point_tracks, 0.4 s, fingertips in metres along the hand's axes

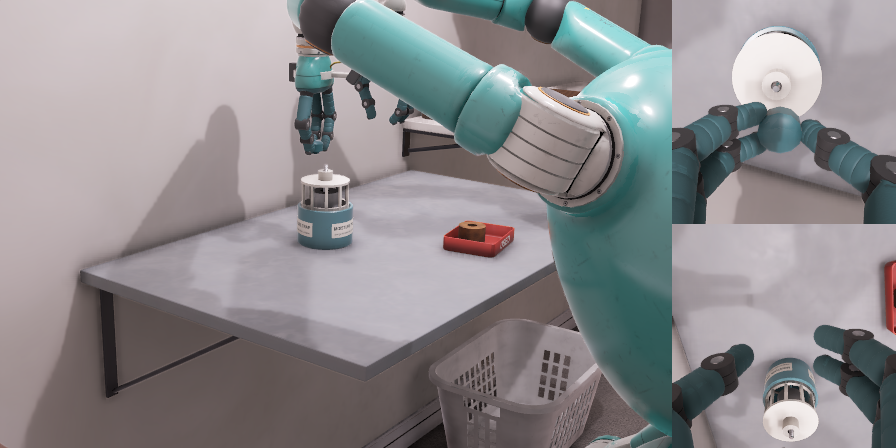R 88 -200 1656, -2 96 29, 77 20 -60, 41, tips 0 -30 145, 12 28 147, -12 28 147. L -38 -136 1540, -1 96 28, -36 26 -90, 20, tips 0 18 145, 12 -19 146, -12 -18 146. Base. Camera 1206, 2 -96 -28
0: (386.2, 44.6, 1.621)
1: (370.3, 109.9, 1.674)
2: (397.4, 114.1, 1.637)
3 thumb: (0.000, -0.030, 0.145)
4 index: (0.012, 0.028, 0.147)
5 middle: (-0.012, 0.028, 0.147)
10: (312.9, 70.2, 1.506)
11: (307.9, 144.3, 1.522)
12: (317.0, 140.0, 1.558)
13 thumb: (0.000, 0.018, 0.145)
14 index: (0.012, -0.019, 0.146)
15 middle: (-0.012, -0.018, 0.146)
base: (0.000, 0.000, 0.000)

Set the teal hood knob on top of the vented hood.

0: (407.2, 34.6, 1.663)
1: (391.1, 98.7, 1.716)
2: (418.0, 102.4, 1.679)
5 middle: (-0.012, 0.029, 0.146)
10: (314.7, 69.7, 1.512)
11: (311.7, 142.7, 1.534)
12: (316.8, 140.0, 1.557)
13 thumb: (0.000, 0.004, 0.139)
14 index: (0.012, -0.008, 0.143)
15 middle: (-0.012, -0.007, 0.142)
